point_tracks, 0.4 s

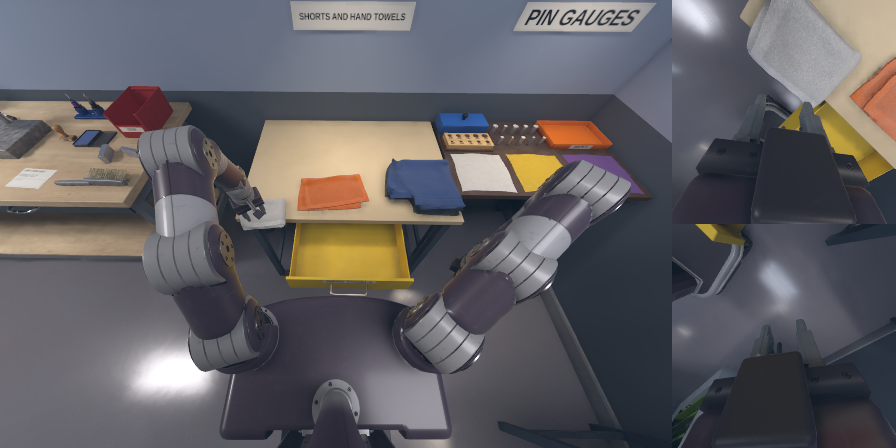R 419 203 798, 0 55 84, 55 -70 46, 35. L -301 -38 837, -4 40 92, 86 -45 23, 50. Base. Head 0 58. Camera 1592, 0 -53 -85
0: (469.4, 267.0, 0.698)
1: (450.0, 286.2, 0.786)
2: (454.9, 273.7, 0.811)
10: (243.6, 196.4, 0.727)
11: (263.2, 208.7, 0.845)
12: (245.6, 216.8, 0.829)
base: (0.000, 0.000, 0.000)
head: (-0.001, 1.011)

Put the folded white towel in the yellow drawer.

0: (468.2, 266.4, 0.701)
1: (449.0, 285.7, 0.789)
2: (453.9, 273.2, 0.814)
10: (244.1, 195.8, 0.731)
11: (263.5, 208.2, 0.849)
12: (246.0, 216.3, 0.833)
base: (-0.029, 0.000, 0.000)
